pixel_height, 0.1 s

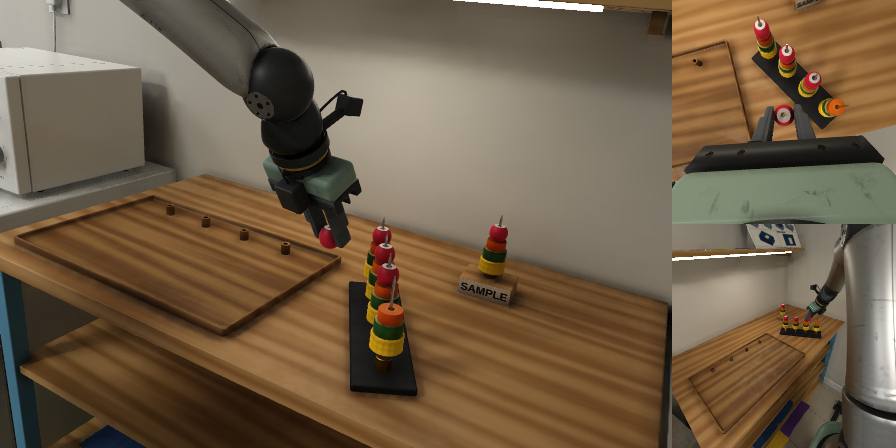R 17 280 696, 32 87 38, 76 1 -66, 27. Base. Camera 454, 3 36 93, 100 -8 0

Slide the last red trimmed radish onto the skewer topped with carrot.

R363241177500503499473 B500500500
